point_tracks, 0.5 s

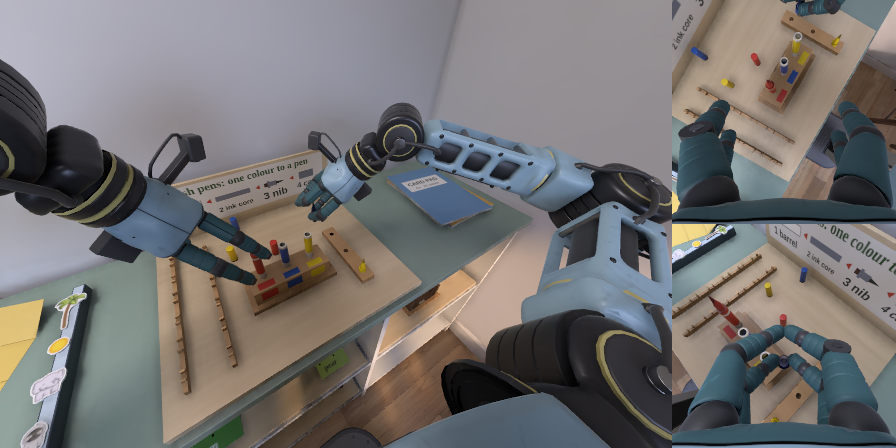R -56 -38 469, -68 44 59, 20 -65 73, 0, tips 19 -6 131, 19 7 131, -19 12 131, -19 -12 131. L -162 32 320, 21 40 89, 87 33 -36, 112, tips 18 65 131, 19 -65 131, -19 -65 131, -19 65 131. Base. Camera 469, 0 -75 -67
0: (349.7, 170.5, 0.398)
1: (306.0, 207.4, 0.461)
2: (308.9, 201.5, 0.476)
3: (0.019, -0.006, 0.131)
4: (0.019, 0.007, 0.131)
5: (-0.019, 0.012, 0.131)
6: (-0.019, -0.012, 0.131)
10: (133.0, 204.8, 0.214)
11: (254.2, 264.4, 0.297)
12: (188.2, 229.7, 0.344)
13: (0.018, 0.065, 0.131)
14: (0.019, -0.065, 0.131)
15: (-0.019, -0.065, 0.131)
16: (-0.019, 0.065, 0.131)
base: (0.000, 0.000, 0.000)

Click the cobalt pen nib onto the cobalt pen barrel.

0: (330.4, 185.3, 0.373)
1: (284.9, 228.4, 0.422)
2: (286.5, 221.0, 0.437)
3: (0.019, -0.004, 0.130)
4: (0.019, 0.004, 0.129)
5: (-0.019, 0.007, 0.129)
6: (-0.019, -0.007, 0.129)
10: (132.8, 204.8, 0.213)
11: (254.1, 264.4, 0.297)
12: (188.2, 229.7, 0.344)
